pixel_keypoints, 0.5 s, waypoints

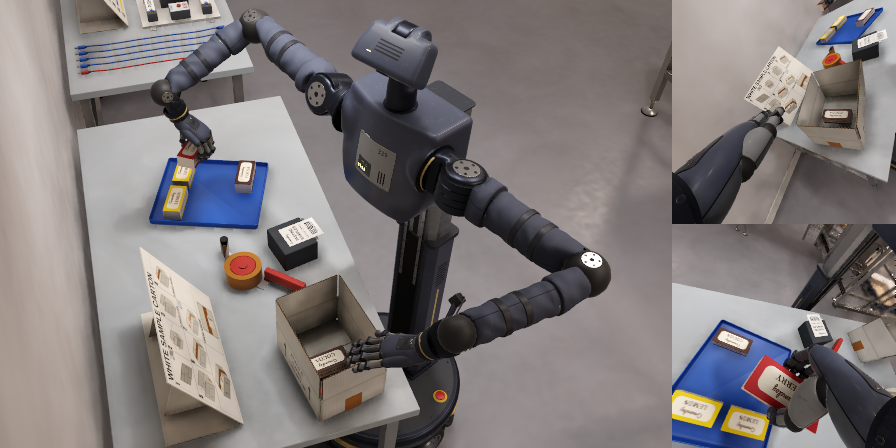R -415 -225 2170, -25 55 80, 94 34 5, 51, tips 15 13 124, 21 79 125, 4 79 126, -12 78 121, -28 74 109. L 127 304 1539, -2 70 72, 94 26 -22, 30, tips 55 -104 74, 27 -144 97, 4 -153 102, -17 -144 98, -40 -122 85. Base. Camera 1648, 2 -70 -71

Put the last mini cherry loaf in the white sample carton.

R360410424349441431366455427t500515498i501492499m500494499r500499500l500500500 L564664500570719500549710500t501499500i500500500m500500500r500500500l500500500 B500500500
